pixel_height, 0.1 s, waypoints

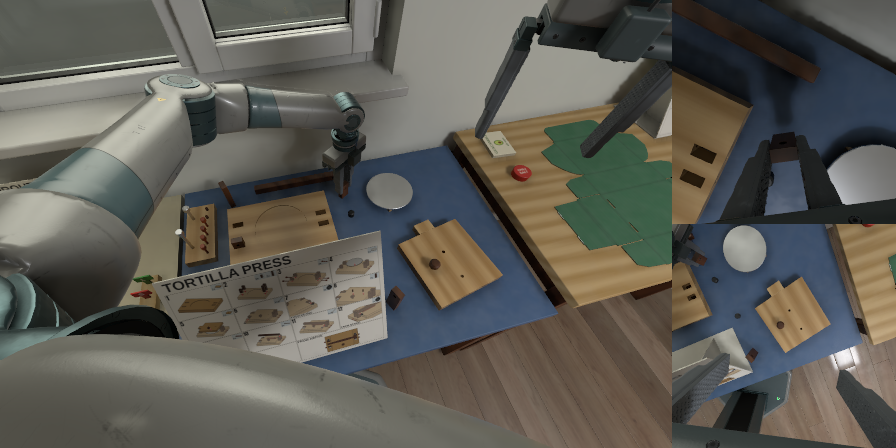R 271 265 312, 0 100 0, 96 0 -27, 128. L 22 678 575, 0 100 0, 65 0 76, 29. Base. Head 16 57. Camera 740, 0 84 54, 100 0 0

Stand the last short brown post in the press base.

R534135476500500500500 L332182100496511499471 B500500499 E499500
